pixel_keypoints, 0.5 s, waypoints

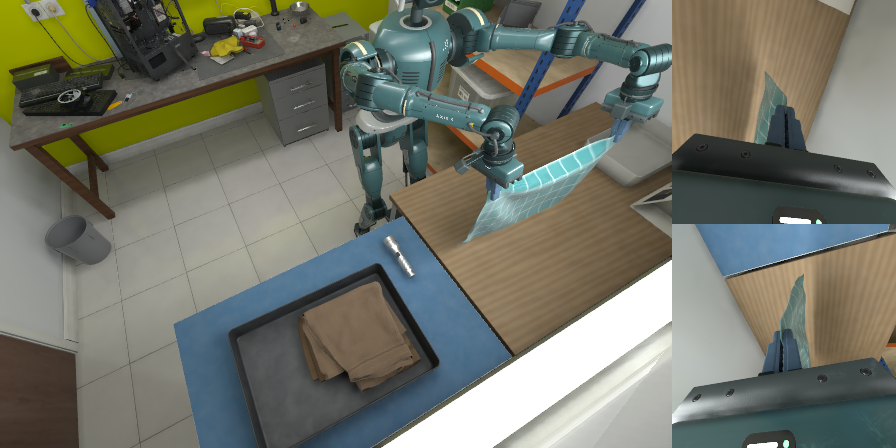R 402 -77 802, 29 62 72, -42 -60 69, 2. L 794 -248 888, 23 67 71, 41 59 -69, 2. Base. Camera 1021, -4 -54 -84

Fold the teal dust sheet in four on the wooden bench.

R650422556650473554646469546 L782332549768389548763386541 B500500500
